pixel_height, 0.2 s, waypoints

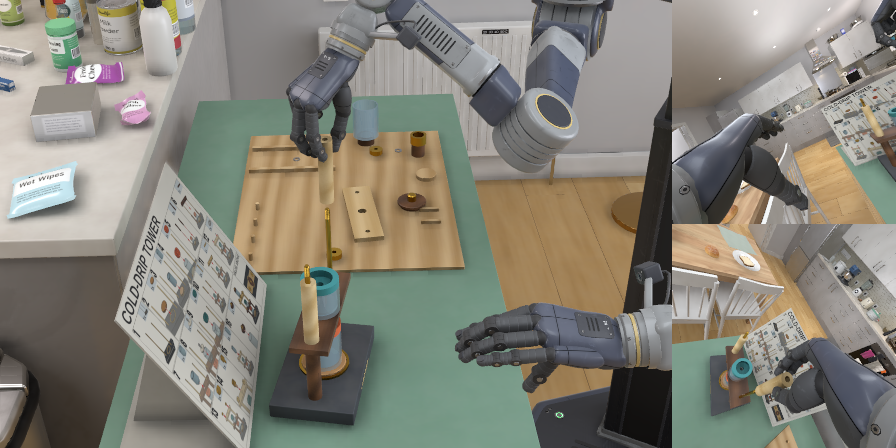R -37 637 1190, 0 100 0, -77 0 -63, 14, tips 15 31 124, 24 59 125, 6 60 125, -10 43 57, -21 41 52. L 166 724 817, -71 69 12, 70 71 9, 96, tips 15 12 123, 21 -106 124, 4 -106 125, -13 -107 122, -28 -104 102. Base. Camera 1013, -2 54 84, 100 3 0

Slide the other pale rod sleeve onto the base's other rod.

R324149373499500500486t500507498i499496499m500496498r500500500l500500500 L499360289 B500500500
